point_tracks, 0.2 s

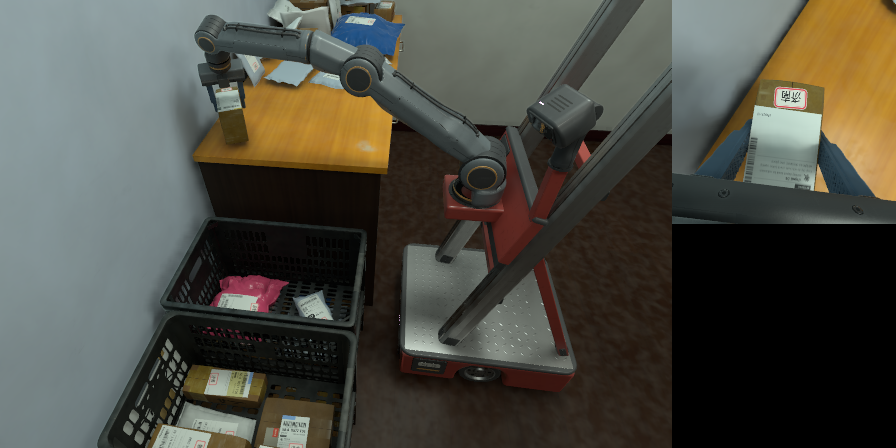R -352 -394 1328, -7 43 90, 97 -20 17, 76. Camera 1495, -3 -72 -70
0: (222.1, 76.7, 1.220)
1: (214.1, 106.4, 1.320)
2: (243.4, 102.1, 1.336)

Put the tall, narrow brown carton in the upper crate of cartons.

0: (223.9, 67.0, 1.193)
1: (216.2, 98.1, 1.293)
2: (245.0, 93.9, 1.309)
